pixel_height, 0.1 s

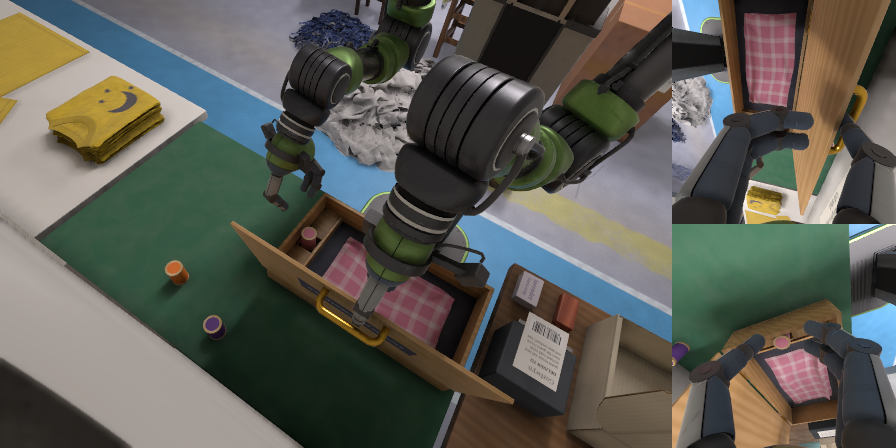R -27 553 408, 8 99 -7, 74 -1 68, 42, tips 0 -30 145, 12 30 147, -12 29 146. L 104 403 183, 9 98 15, -53 17 -83, 33, tips 0 67 145, 12 17 120, -12 17 119. Base. Camera 677, 8 84 53, 100 -9 0

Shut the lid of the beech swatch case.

R281170134507514506499t500500500i500500500m500500500 L390265265498500501499t500500501i500500500m500500501 B500500500
